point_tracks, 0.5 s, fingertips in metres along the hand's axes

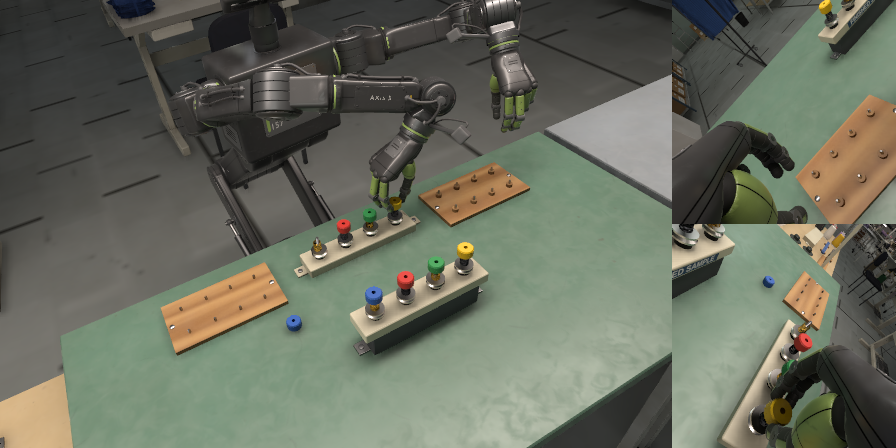R 120 -47 1024, 9 73 67, -86 39 -31, 19, tips 13 29 124, 24 63 125, 6 63 125, -10 43 56, -22 42 50. L 361 -226 1081, 10 74 67, -21 -64 74, 37, tips 16 -21 124, 23 -73 126, 6 -73 125, -10 -40 66, -21 -39 59. Base. Camera 743, -10 -74 -67
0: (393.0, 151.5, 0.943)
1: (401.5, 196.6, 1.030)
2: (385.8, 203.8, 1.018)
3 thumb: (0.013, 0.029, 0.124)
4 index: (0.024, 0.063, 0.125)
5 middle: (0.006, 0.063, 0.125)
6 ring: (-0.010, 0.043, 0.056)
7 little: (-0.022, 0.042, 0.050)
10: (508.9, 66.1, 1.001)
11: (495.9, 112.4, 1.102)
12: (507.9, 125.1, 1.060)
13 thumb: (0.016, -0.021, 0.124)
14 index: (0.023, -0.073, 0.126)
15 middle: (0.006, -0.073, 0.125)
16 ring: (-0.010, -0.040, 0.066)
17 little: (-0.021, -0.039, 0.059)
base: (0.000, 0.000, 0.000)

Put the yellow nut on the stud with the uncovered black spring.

0: (393.1, 152.2, 0.941)
1: (403.0, 194.6, 1.033)
2: (384.1, 206.8, 1.011)
3 thumb: (0.015, 0.021, 0.124)
4 index: (0.024, 0.072, 0.125)
5 middle: (0.006, 0.072, 0.125)
6 ring: (-0.010, 0.041, 0.059)
7 little: (-0.022, 0.041, 0.053)
10: (508.8, 66.1, 1.001)
11: (495.8, 112.4, 1.102)
12: (507.8, 125.2, 1.060)
13 thumb: (0.015, -0.021, 0.124)
14 index: (0.024, -0.073, 0.126)
